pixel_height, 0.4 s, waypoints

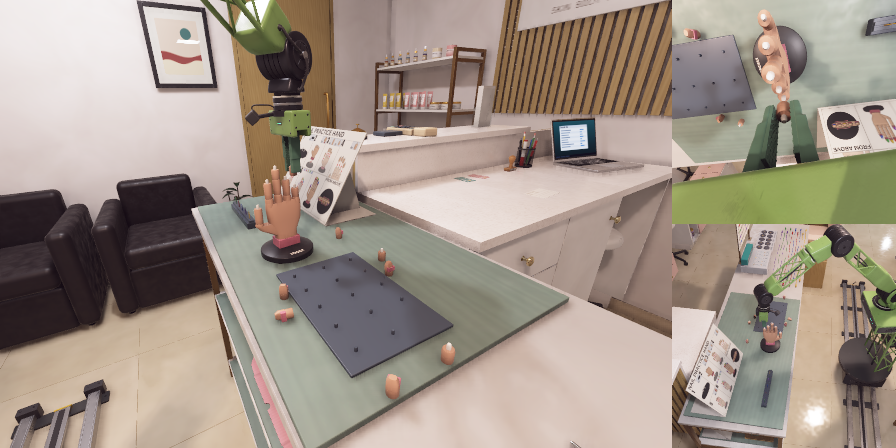R -105 153 712, 0 100 0, -59 0 81, 17. Base. Camera 362, -1 37 93, 100 3 0

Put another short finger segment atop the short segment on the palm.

R293176200500500501483 B500500500
